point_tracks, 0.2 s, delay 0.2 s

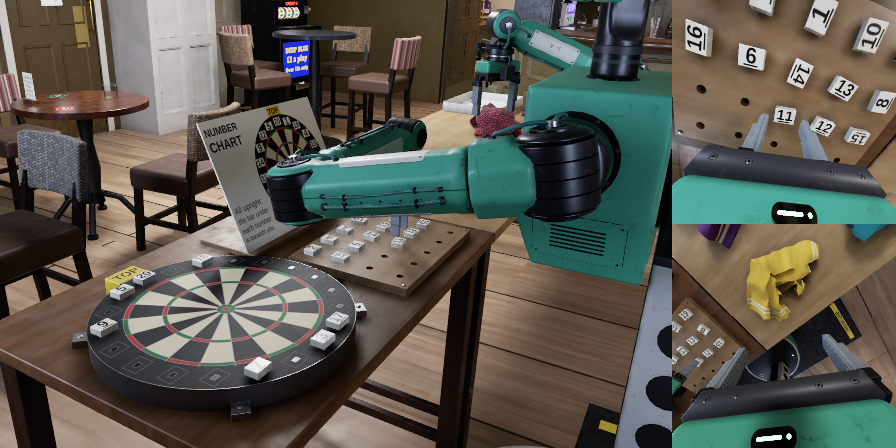R 410 -300 1577, -2 93 36, 86 -17 48, 110. L 142 6 1357, -2 93 37, 40 -33 86, 46. Base. Camera 545, 2 -93 -37
0: (497.9, 60.0, 1.533)
1: (473.9, 109.5, 1.546)
2: (510.9, 105.6, 1.608)
10: (401.6, 174.2, 1.314)
11: (402.8, 220.9, 1.386)
12: (393.7, 230.7, 1.329)
base: (0.000, 0.000, 0.000)

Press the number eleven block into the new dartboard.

10: (401.7, 179.6, 1.318)
11: (402.9, 225.9, 1.390)
12: (393.8, 235.9, 1.333)
